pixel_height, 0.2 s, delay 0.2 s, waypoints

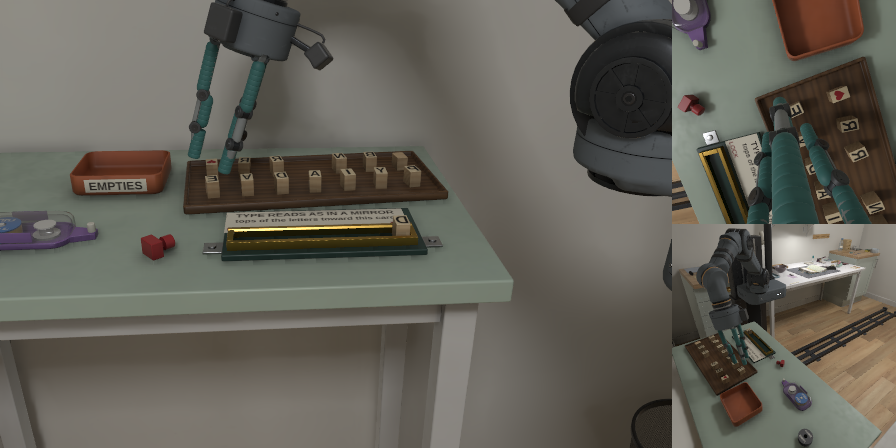R -147 276 774, -30 95 -10, -52 -8 85, 41. Camera 342, 1 43 90, 100 -2 0

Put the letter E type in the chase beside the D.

R205159055508473510500
